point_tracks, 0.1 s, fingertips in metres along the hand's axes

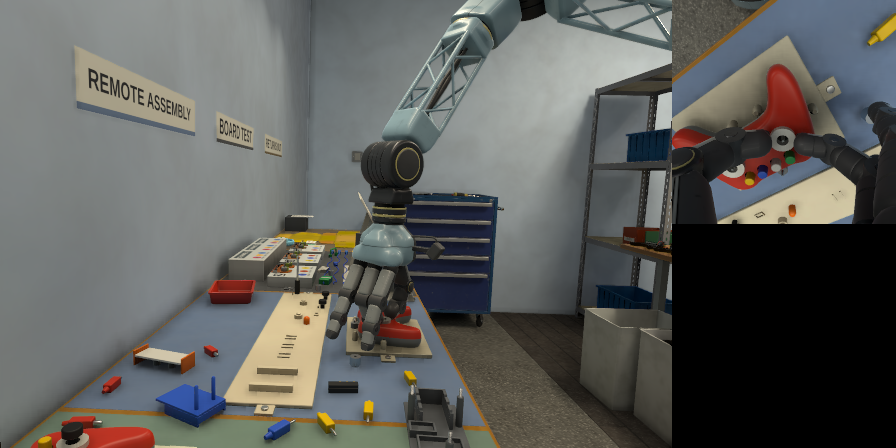R 85 172 788, -4 99 10, -61 6 -79, 20, tips 0 -24 156, 30 95 177, 0 19 158, -30 108 170. Camera 1103, 3 -99 -11
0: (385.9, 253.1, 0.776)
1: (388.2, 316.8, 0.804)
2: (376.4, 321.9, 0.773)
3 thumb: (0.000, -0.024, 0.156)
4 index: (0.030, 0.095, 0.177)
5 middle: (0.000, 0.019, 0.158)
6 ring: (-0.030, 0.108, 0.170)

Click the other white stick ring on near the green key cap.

0: (385.4, 257.0, 0.778)
1: (385.8, 321.5, 0.799)
2: (378.5, 324.7, 0.779)
3 thumb: (0.000, -0.017, 0.153)
5 middle: (0.000, 0.006, 0.153)
